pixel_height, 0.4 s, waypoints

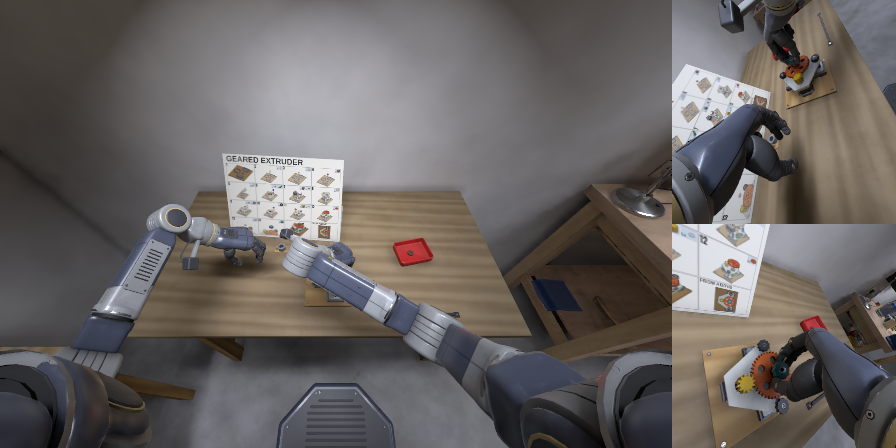R -2 633 358, 0 100 0, 70 0 72, 24, tips 15 27 125, 24 66 125, 6 66 125, -10 43 56, -22 41 51. L -258 606 366, 0 100 0, -94 0 -35, 39, tips 15 -20 124, 24 -74 125, 6 -73 125, -10 -40 66, -22 -39 60. Base. Head 0 50. Camera 733, 0 77 64, 100 0 0

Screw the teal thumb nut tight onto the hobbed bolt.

R334265103500437500510t500495500i500506500m500506500r500499502l500499501 L248259127500500500501t500500499m500500500r500500500l501500499 B500500500
